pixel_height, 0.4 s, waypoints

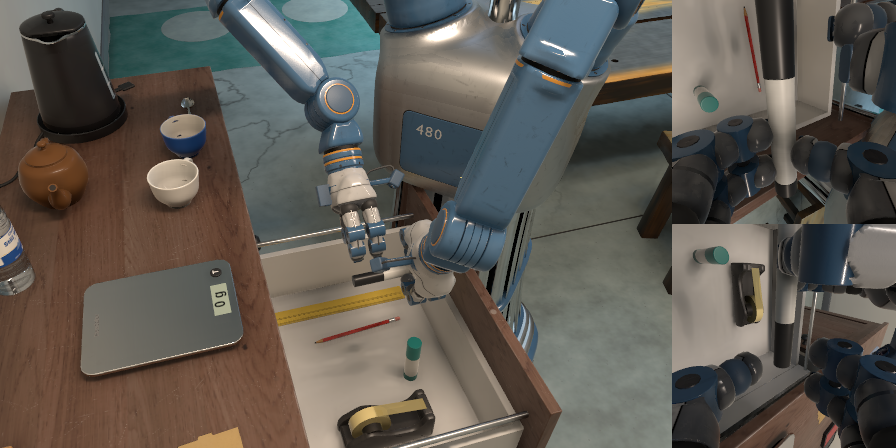R 33 624 642, 20 71 -68, 19 -71 -68, 31, tips 0 -27 115, 15 27 117, -15 27 117. L 116 655 626, -16 82 55, -23 -57 79, 9, tips 0 16 106, 15 -16 109, -15 -16 109. Camera 919, 0 67 74, 100 1 0

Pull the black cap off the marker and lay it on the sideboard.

R365269268500500499496t500502500i500497500m500497500 L414267264500500500491t500491493i500511492m500510493
